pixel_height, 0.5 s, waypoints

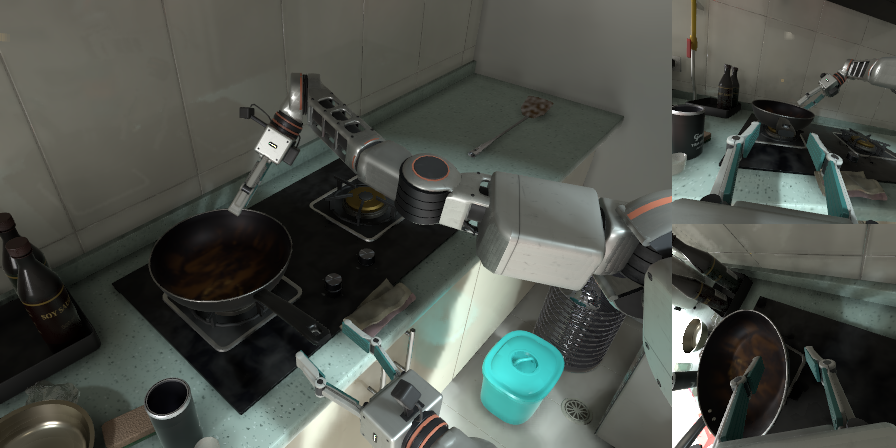R -204 612 858, -53 78 -31, 2 38 92, 70. L -11 609 473, -66 1 75, 75 0 66, 80. Camera 743, 0 62 79, 100 0 0

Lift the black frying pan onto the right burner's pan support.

R232213105500500500500 L315335134
